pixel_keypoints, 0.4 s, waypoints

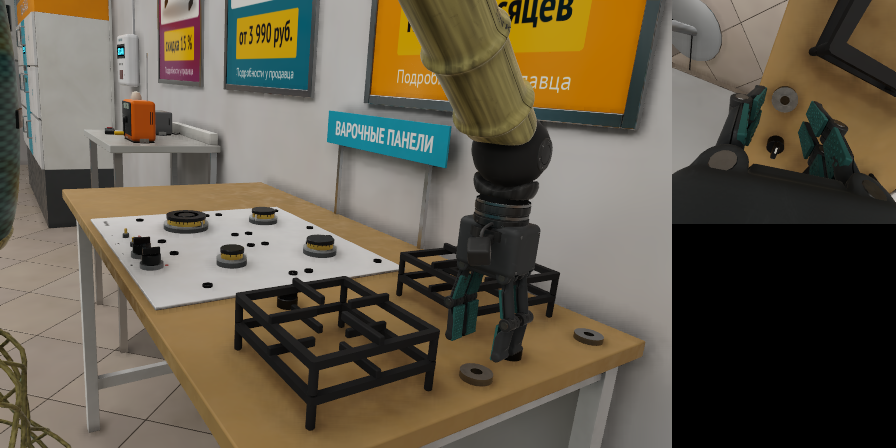R 187 138 665, -7 97 25, -64 -23 73, 55. Base. Camera 344, 7 -97 -24

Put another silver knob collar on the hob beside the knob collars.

R653573514 B500500500
